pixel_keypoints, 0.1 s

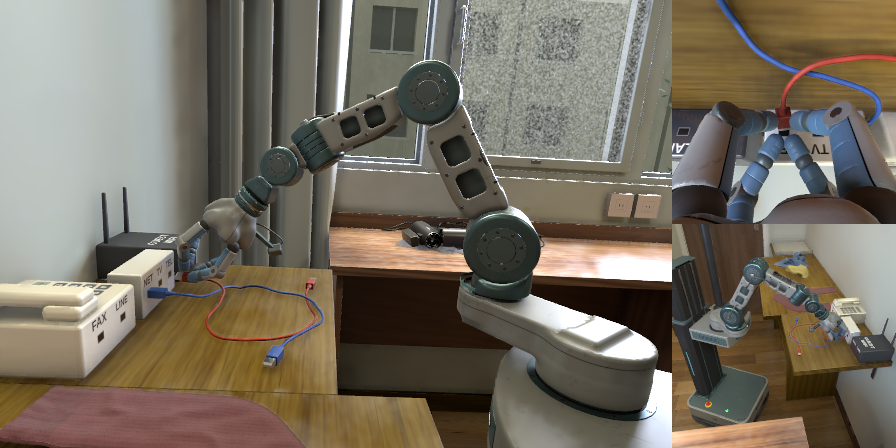R -277 82 804, -69 71 13, -48 -32 -82, 16, tips 0 -21 156, 22 0 156, 0 14 153, -13 0 153. Base. Camera 321, 6 -98 -21

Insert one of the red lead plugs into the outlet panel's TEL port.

R395491506361563498350557504t500504499i492500497m500500500r500500500 B500500500
